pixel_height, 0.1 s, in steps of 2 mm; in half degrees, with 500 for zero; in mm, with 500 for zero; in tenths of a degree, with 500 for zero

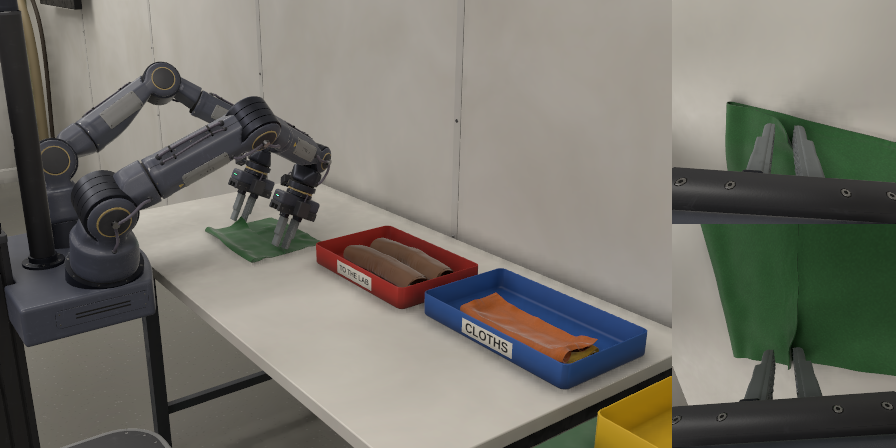R -147 677 1819, -37 90 -24, 75 44 50, 19. L -272 677 2019, -37 90 -24, 75 45 49, 19. Base. Camera 1504, -1 33 94, 100 2 0

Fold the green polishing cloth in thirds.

R285241413509500486500 L243216413509500486500
